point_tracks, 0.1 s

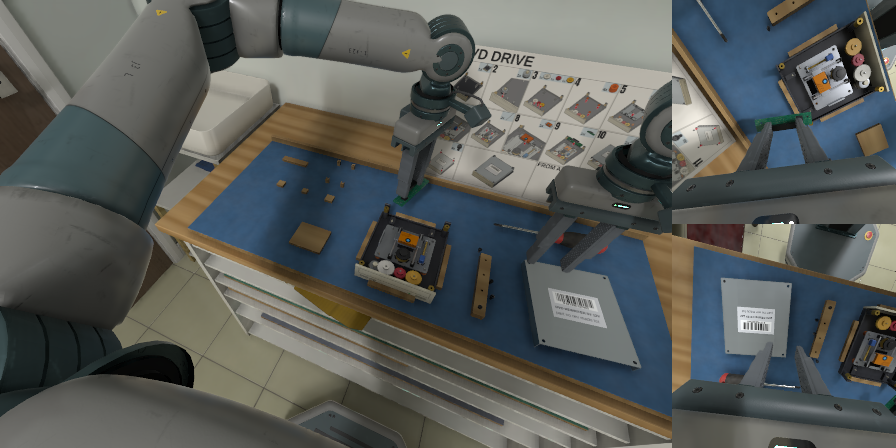R 359 58 493, 0 64 77, -95 -25 21, 42. L 156 -83 618, 1 64 77, -69 56 -46, 43. Camera 511, 0 -64 -77
0: (598.6, 208.8, 0.401)
1: (570.2, 262.6, 0.487)
2: (529.7, 252.6, 0.500)
10: (421.7, 133.5, 0.526)
11: (400.4, 191.0, 0.604)
12: (417.4, 176.0, 0.633)

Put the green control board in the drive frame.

10: (427.3, 141.7, 0.510)
11: (401.5, 194.1, 0.598)
12: (425.3, 189.3, 0.607)
